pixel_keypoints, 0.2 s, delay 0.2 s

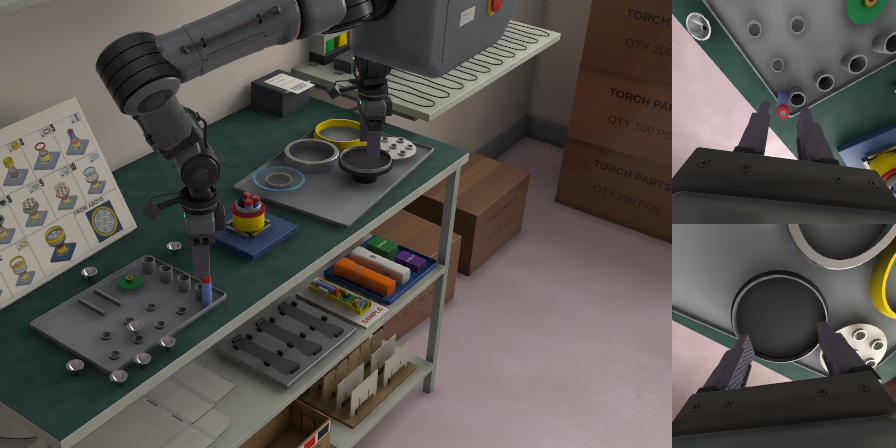R 78 -185 2278, -3 85 52, -16 -52 84, 78. L -251 73 1814, -4 85 52, -17 -52 83, 34. Base. Camera 1125, 4 -85 -53

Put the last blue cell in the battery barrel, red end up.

R535310500 L363480502364551501366574504 B500500500
